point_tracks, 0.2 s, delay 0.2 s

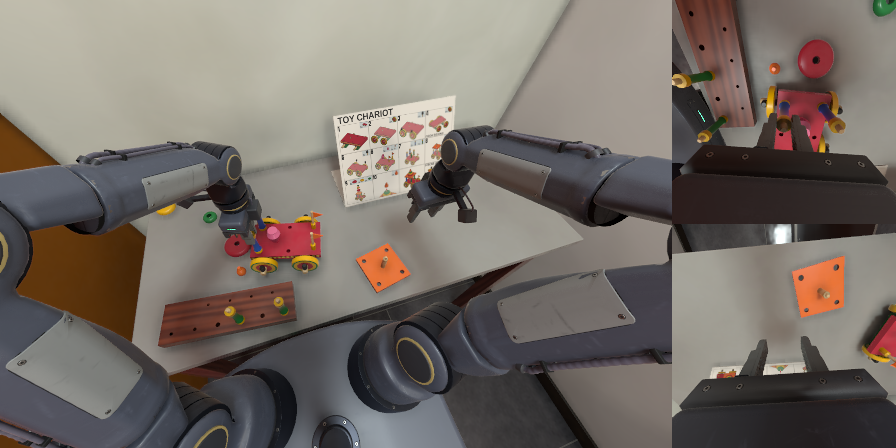R 212 -24 620, -5 46 89, -95 25 -18, 47. L -208 27 615, 0 59 81, -5 -81 59, 20. Base. Camera 670, 0 -57 -82
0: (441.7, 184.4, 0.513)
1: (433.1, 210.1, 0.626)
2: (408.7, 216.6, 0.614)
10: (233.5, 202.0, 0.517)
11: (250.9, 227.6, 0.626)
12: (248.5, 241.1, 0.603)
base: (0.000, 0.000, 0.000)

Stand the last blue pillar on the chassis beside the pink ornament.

0: (441.7, 184.4, 0.513)
1: (433.0, 210.1, 0.626)
2: (408.6, 216.6, 0.614)
10: (234.8, 205.1, 0.525)
11: (251.2, 233.1, 0.628)
12: (250.0, 239.9, 0.616)
